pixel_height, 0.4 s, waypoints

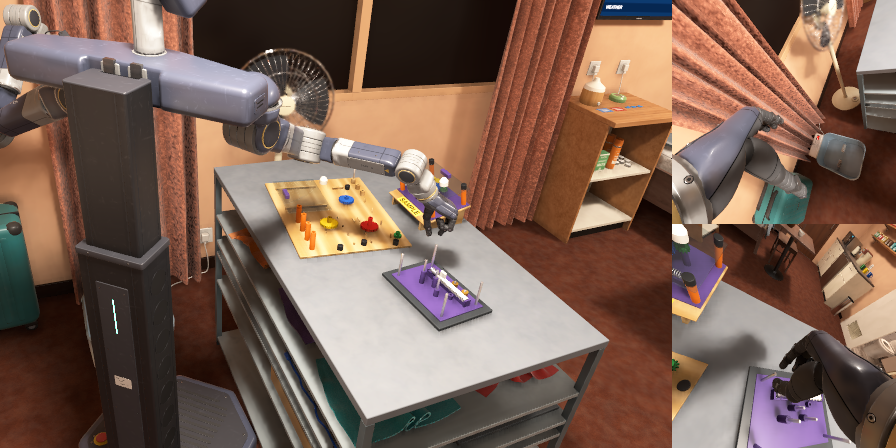R 354 795 1324, -1 100 5, 98 0 18, 8, tips 15 30 125, 15 63 125, 6 44 74, -10 40 66, -21 39 59. L -733 599 1650, 0 100 0, -28 0 -96, 96, tips 15 12 123, 21 -106 124, 4 -106 125, -13 -107 122, -28 -104 102. Base. Camera 924, 5 52 86, 99 -10 0

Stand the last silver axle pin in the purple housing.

R422197151507491501501t500500500i500501500m500500500r500500500l500500500 L067084325500500500500
